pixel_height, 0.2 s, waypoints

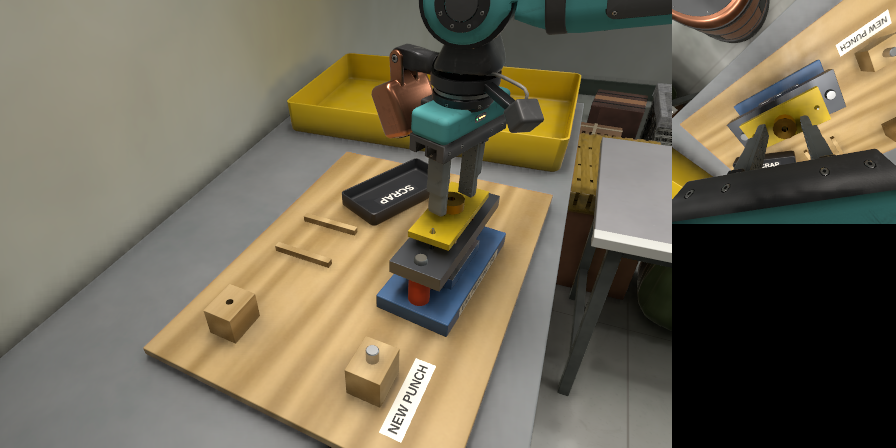R 120 331 487, 0 100 0, -76 0 -65, 46. Camera 480, -4 60 80, 100 6 0

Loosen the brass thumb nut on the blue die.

R451198143500500500500
